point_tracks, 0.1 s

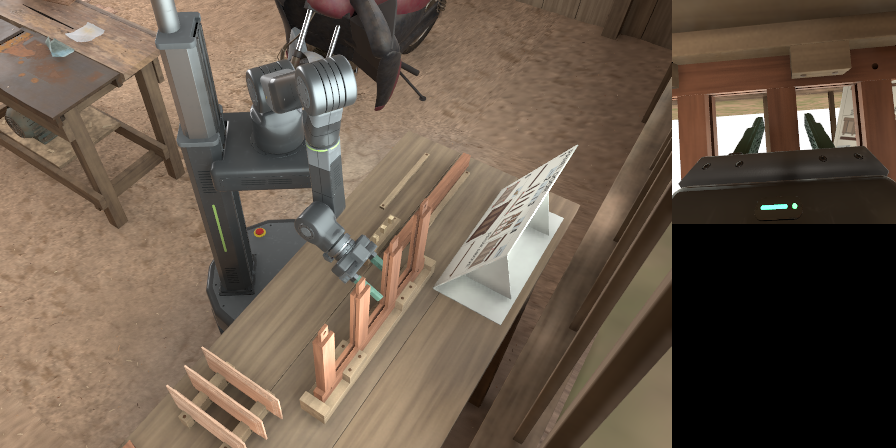R 115 146 1386, 75 66 -1, 57 -64 52, 58. Base. Camera 2072, -1 -63 -77
0: (345.8, 250.9, 1.388)
1: (374.9, 295.9, 1.366)
2: (392.1, 273.4, 1.407)
base: (0.000, 0.000, 0.000)

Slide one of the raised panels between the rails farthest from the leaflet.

0: (336.1, 243.0, 1.386)
1: (363.1, 289.2, 1.365)
2: (382.1, 267.2, 1.403)
